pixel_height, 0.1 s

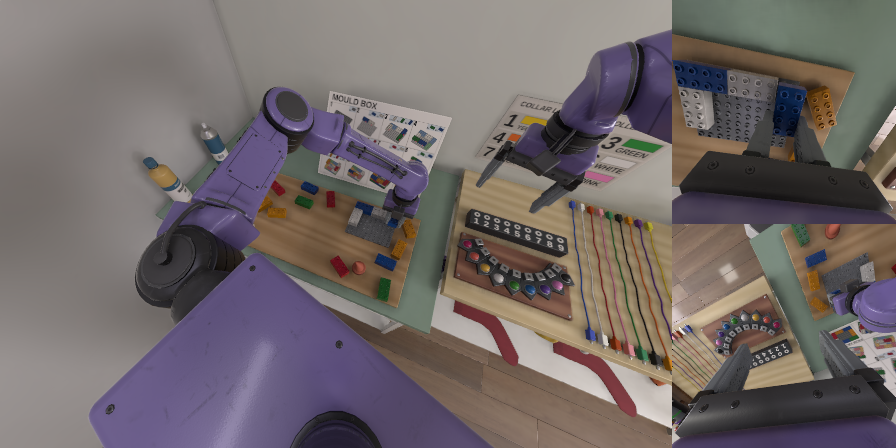R 344 349 283, 0 100 0, -79 0 62, 94. L 194 639 393, 0 100 0, 92 0 -39, 31. Base. Head 38 59. Camera 704, 0 86 51, 100 0 0

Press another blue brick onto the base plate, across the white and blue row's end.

R508191355 L393220064500500500470 B500500500
